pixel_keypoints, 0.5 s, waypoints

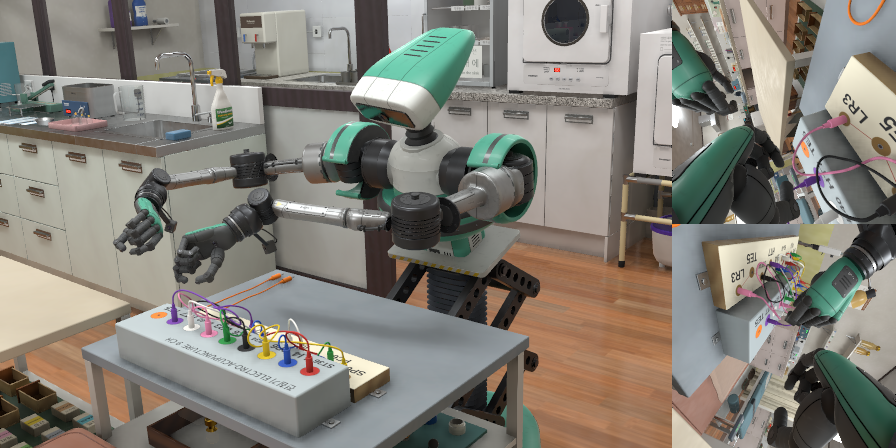R -448 60 1656, -57 63 -52, 75 15 -64, 12, tips 17 27 107, 18 66 107, 6 43 74, -10 40 66, -22 39 59. L -295 120 1574, -27 75 -61, 91 -1 -42, 9, tips 17 -30 106, 18 -64 108, 6 -43 74, -10 -40 66, -21 -39 59. Base. Camera 676, -5 -96 -28

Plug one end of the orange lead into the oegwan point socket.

R327488500285539499292543501t500500500i500501500m500500500r500500500l501500499 L404462544400543581391542580t500500500i500500500m500500500r500501500l501500500
